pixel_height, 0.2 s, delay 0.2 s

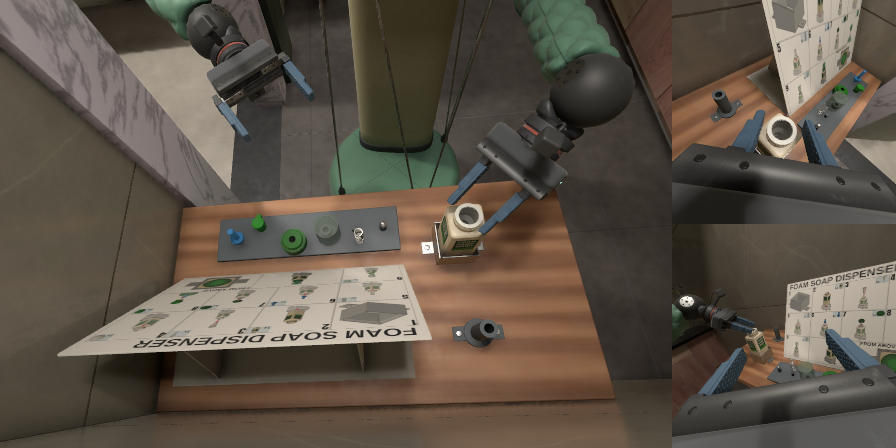R -148 461 381, 57 7 -82, -82 1 -57, 110. L 143 527 224, -63 60 -50, -62 0 78, 53. Camera 690, -11 92 37, 99 12 0

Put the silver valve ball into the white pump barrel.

R275112229500500500500 L456196180501499499500
